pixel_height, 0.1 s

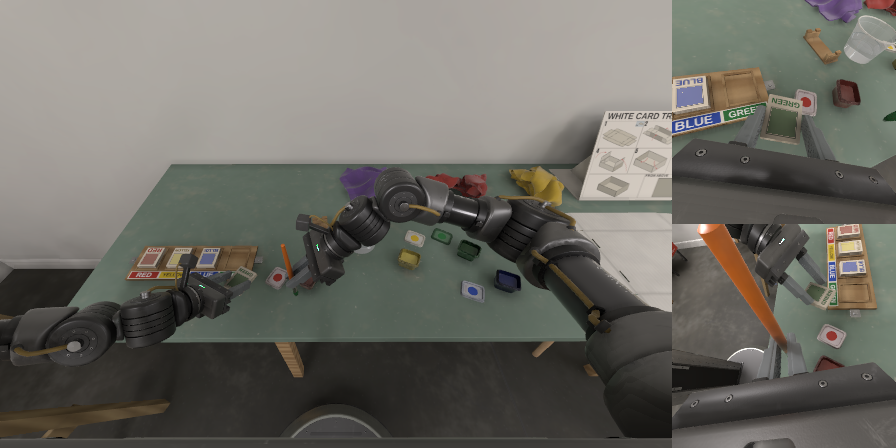R -95 490 280, -71 68 -20, -26 0 96, 10. L -248 565 319, 35 62 70, 89 0 -45, 51. Base. Head 0 48. Camera 641, 0 74 67, 100 0 0

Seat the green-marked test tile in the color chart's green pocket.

R291278151500500500490 L227272082501470501491 B500500500
